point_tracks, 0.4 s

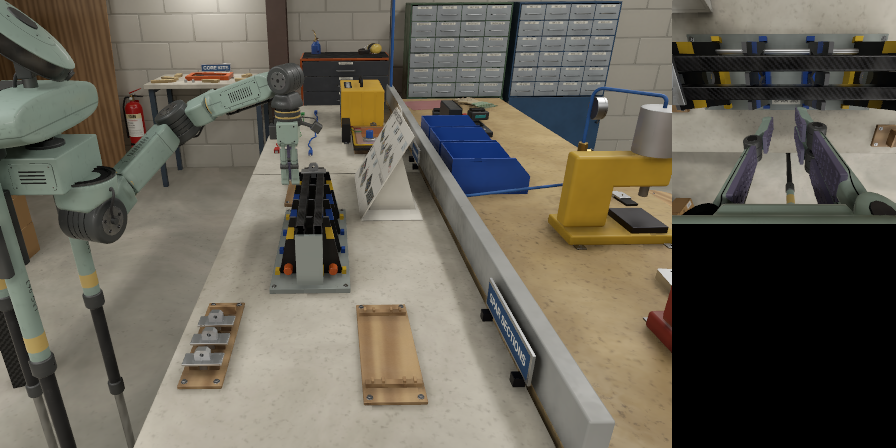R -118 -127 1339, 1 91 42, 0 42 -91, 27. Base. Camera 643, -1 -91 -41
0: (287.5, 129.0, 1.288)
1: (290.5, 171.3, 1.360)
2: (289.2, 177.3, 1.318)
base: (0.000, 0.000, 0.000)

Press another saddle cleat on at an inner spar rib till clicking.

0: (271.3, 146.6, 1.208)
1: (275.2, 190.8, 1.279)
2: (273.2, 197.8, 1.236)
